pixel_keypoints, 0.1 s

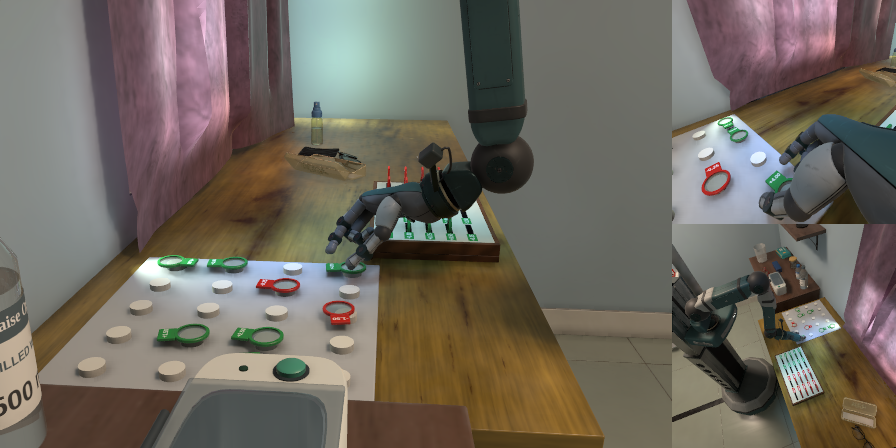R 10 38 848, -65 75 -10, -46 -29 84, 25, tips 15 19 124, 15 75 126, 6 43 74. Base. Camera 354, 0 -94 -33

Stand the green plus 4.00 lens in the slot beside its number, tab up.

R562457506514566504498546508t500500500i500500500m500500500 B500500500
